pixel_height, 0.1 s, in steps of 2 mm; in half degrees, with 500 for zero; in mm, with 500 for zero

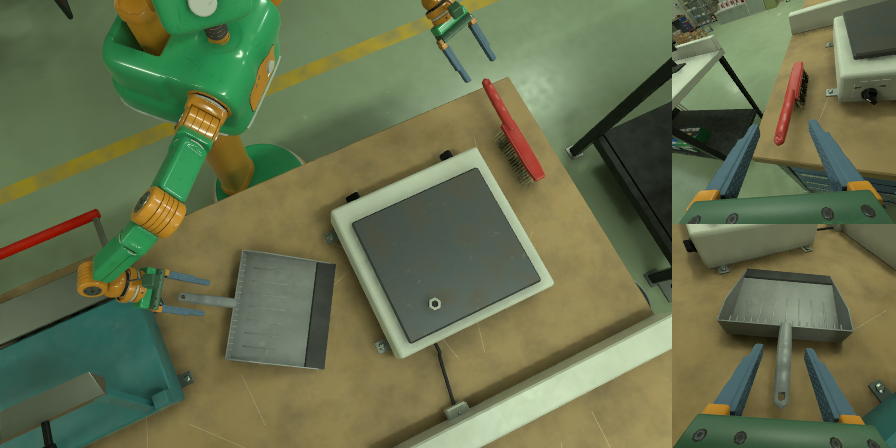R -291 1115 132, 72 70 -7, -11 1 -99, 55. L 336 1065 665, 62 51 -59, -76 20 -62, 65. Camera 2048, 0 97 26, 100 0 0

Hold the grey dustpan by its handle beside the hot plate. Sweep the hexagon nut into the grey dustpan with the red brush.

R202297463499500500500 L482071482503493498500
